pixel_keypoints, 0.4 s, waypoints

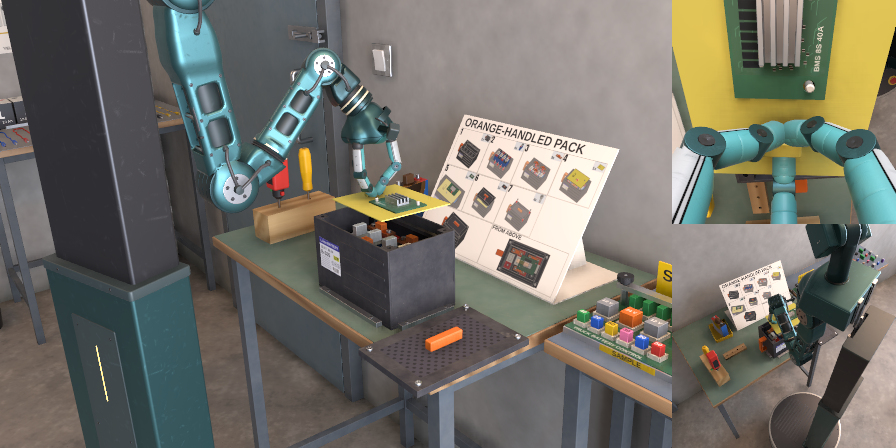R 71 -65 1360, 12 95 30, -99 10 8, 6, tips 0 -6 149, 5 3 150, -18 10 151. Base. Camera 630, -7 -93 -35

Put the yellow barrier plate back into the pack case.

R520367518540457519515462517t500523483i469482469m538478470 B500500500
